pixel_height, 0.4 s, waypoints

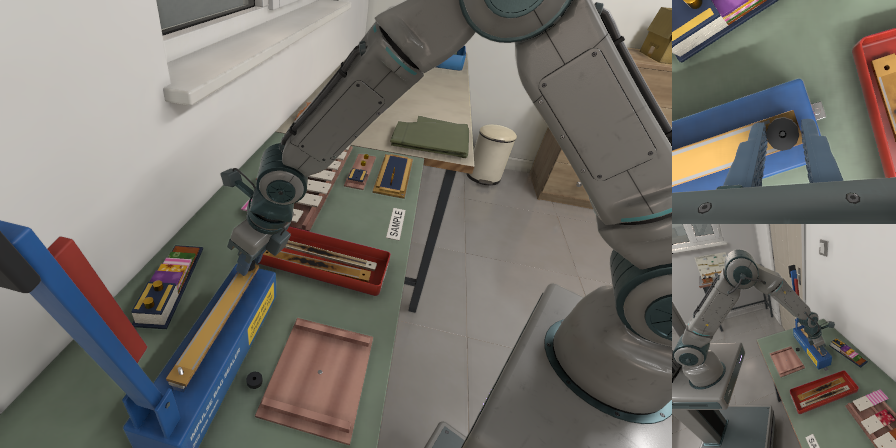R -123 497 539, -30 94 17, 47 0 88, 28. Base. Camera 609, 4 59 80, 100 -7 0

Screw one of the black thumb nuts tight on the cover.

R238259110498470495500 B500500500
